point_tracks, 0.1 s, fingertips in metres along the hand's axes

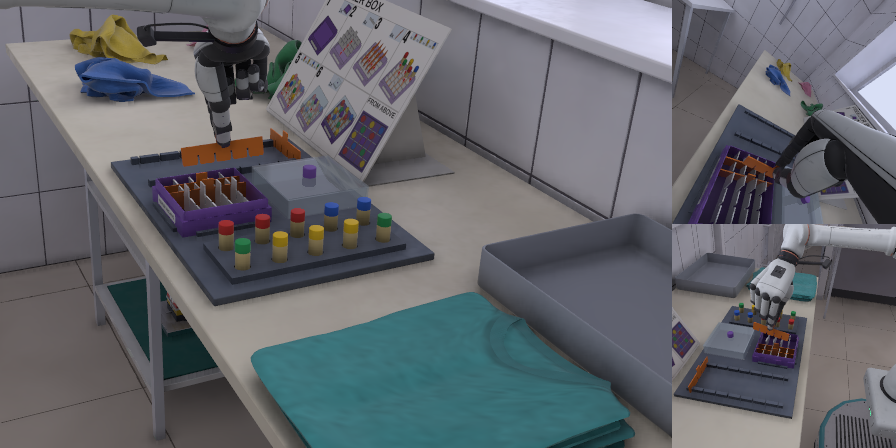R -171 -140 1336, 1 84 54, -21 -53 82, 0, tips 21 56 176, 24 73 178, 9 64 89, -14 60 80, -31 60 73. Base. Camera 1460, 5 -90 -43
0: (214.4, 55.0, 1.270)
1: (222.1, 133.0, 1.327)
2: (220.7, 127.1, 1.344)
3 thumb: (0.021, 0.056, 0.176)
4 index: (0.024, 0.073, 0.178)
5 middle: (0.009, 0.064, 0.089)
6 ring: (-0.014, 0.060, 0.080)
7 little: (-0.031, 0.060, 0.073)
base: (0.000, 0.000, 0.000)

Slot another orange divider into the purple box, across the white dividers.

0: (211.0, 62.1, 1.253)
1: (217.2, 141.0, 1.309)
2: (214.1, 135.2, 1.325)
3 thumb: (0.023, 0.068, 0.172)
4 index: (0.025, 0.061, 0.174)
6 ring: (-0.014, 0.060, 0.079)
